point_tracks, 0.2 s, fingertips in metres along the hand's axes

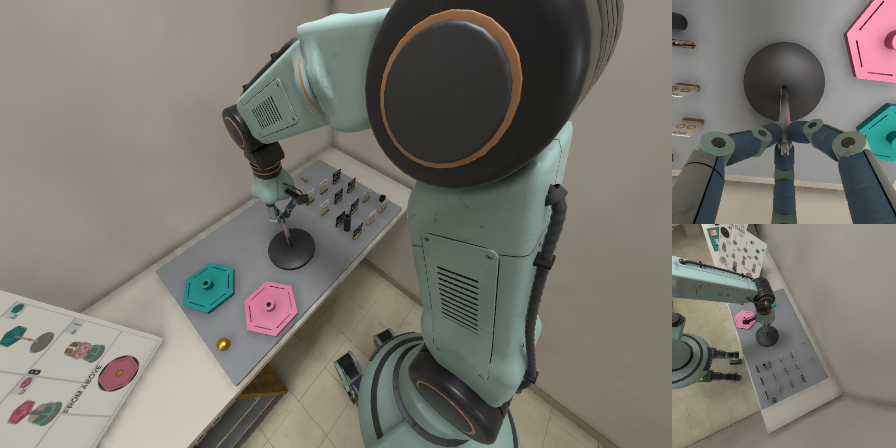R -142 -24 587, 0 59 81, -90 34 -26, 7, tips 0 -11 146, 11 5 146, -10 6 146. Base. Camera 1498, 0 -59 -81
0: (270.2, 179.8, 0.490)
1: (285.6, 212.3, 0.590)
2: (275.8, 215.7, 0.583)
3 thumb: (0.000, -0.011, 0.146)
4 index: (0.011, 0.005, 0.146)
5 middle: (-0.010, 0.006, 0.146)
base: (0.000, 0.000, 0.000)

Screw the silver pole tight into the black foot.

0: (270.1, 179.8, 0.489)
1: (284.5, 214.0, 0.586)
2: (276.9, 213.8, 0.586)
3 thumb: (0.000, 0.001, 0.140)
4 index: (-0.005, -0.003, 0.136)
5 middle: (0.005, -0.003, 0.137)
